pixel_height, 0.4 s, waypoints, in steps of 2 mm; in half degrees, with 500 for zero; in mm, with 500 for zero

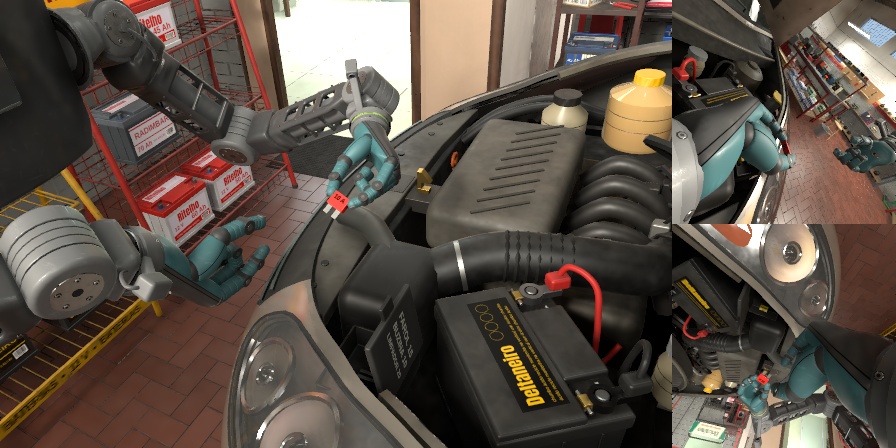R -127 366 496, 67 -2 74, -9 99 11, 17, tips 15 25 124, 16 69 125, 7 43 74, -10 40 66. L -31 404 637, -67 27 -69, -74 -16 65, 11, tips 15 -32 124, 16 -70 125, 6 -45 63, -10 -42 56. Camera 1367, -6 58 81, 100 10 0

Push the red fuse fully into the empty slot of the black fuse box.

R213271508484508511501t500500500i500501500m500500499r500500500 L349224462532489462489t502482494i502517496r500500500
